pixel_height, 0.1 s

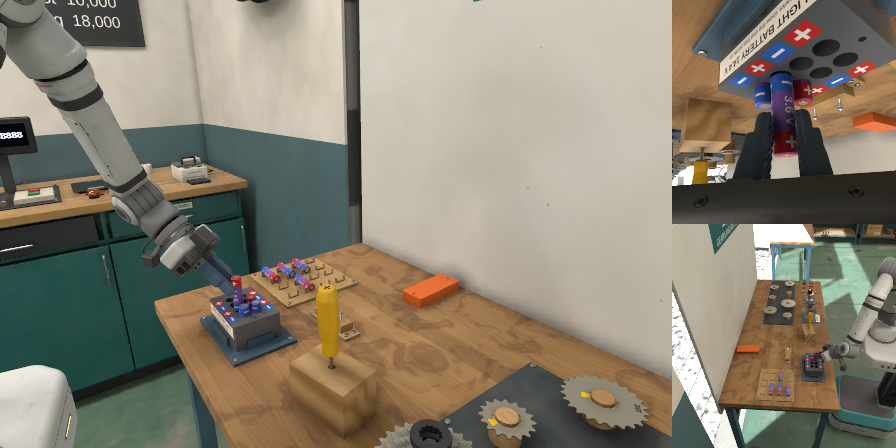R -204 338 694, 69 71 -13, 19 0 98, 17. Camera 446, -1 31 95, 100 3 0

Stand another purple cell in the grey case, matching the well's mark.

R231290096500500500483
